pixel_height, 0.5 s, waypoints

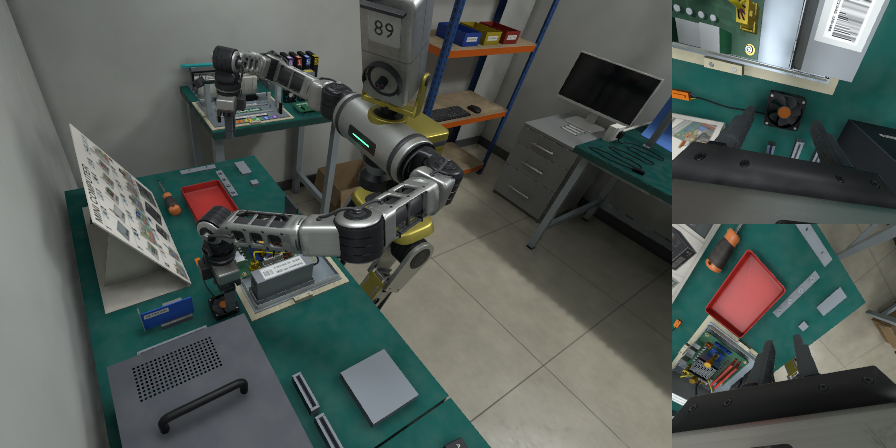R -245 557 1032, 0 100 1, -3 -1 100, 27. L -172 721 566, 0 100 0, 53 0 -85, 78. Base. Camera 777, 8 64 76, 99 -13 0

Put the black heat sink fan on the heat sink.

R230131220 L224302018500500500500 B500500500
